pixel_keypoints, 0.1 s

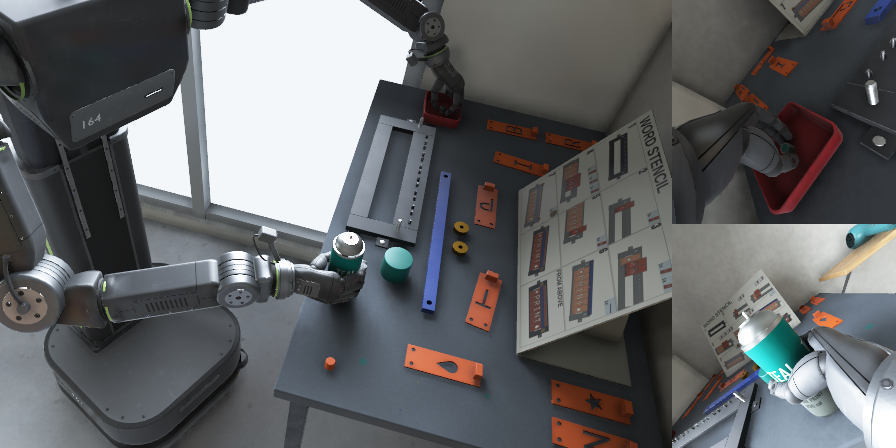R 28 63 930, 62 -39 68, 75 54 -38, 20, tips 13 22 103, 18 57 104, 4 53 104, -10 59 101, -23 69 91. L 266 -289 1357, -12 68 73, -87 -42 24, 20, tips 13 -23 104, 19 -56 105, 5 -56 105, -9 -34 51, -18 -34 46. Base. Camera 776, 12 -68 -73

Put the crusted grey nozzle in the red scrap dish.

R469603502510548498520560505t500527491i500485496m500497499r500495499l500498500 L620251488t500500500i500500500m499499500r500502502l501500503 B500500500
